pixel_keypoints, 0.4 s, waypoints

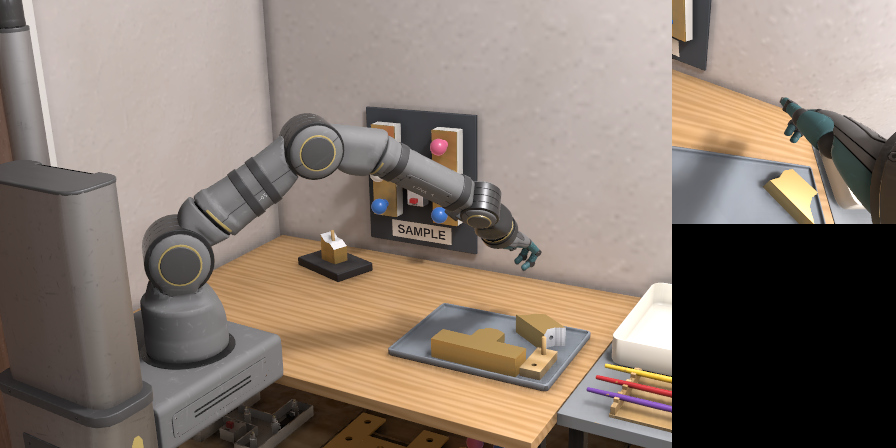R 314 88 1682, -5 82 57, 85 -26 45, 0, tips 54 80 67, 20 67 88, 4 71 94. Base. Camera 759, -5 -95 -32

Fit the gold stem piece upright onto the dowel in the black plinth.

R717535473701618473710616471t500500500i500500500m500500500 B500500500
